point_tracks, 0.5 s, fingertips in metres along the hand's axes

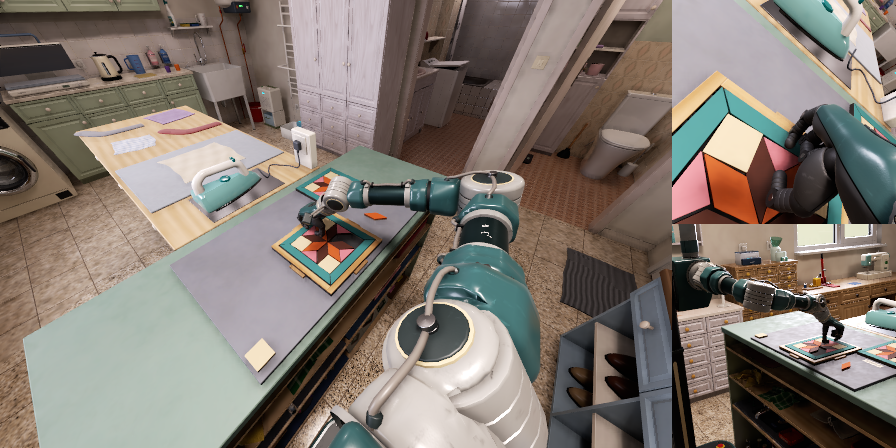R -80 27 755, 1 72 69, -77 -44 47, 18, tips 17 24 107, 17 68 108, 6 45 63, -10 43 56, -22 42 51. Base. Head -48 44. Camera 574, 0 -72 -70
0: (308.0, 202.9, 0.672)
1: (315.3, 233.5, 0.746)
2: (307.3, 228.4, 0.763)
3 thumb: (0.017, 0.024, 0.107)
4 index: (0.017, 0.068, 0.108)
5 middle: (0.006, 0.045, 0.063)
6 ring: (-0.010, 0.043, 0.056)
7 little: (-0.022, 0.042, 0.051)
base: (0.000, 0.000, 0.000)
head: (-0.844, 0.767)

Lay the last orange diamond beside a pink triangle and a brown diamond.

0: (326.9, 194.1, 0.676)
1: (332.5, 226.5, 0.746)
2: (323.6, 219.2, 0.772)
3 thumb: (0.017, 0.018, 0.107)
4 index: (0.016, 0.076, 0.108)
5 middle: (0.006, 0.044, 0.072)
6 ring: (-0.010, 0.041, 0.064)
7 little: (-0.021, 0.040, 0.058)
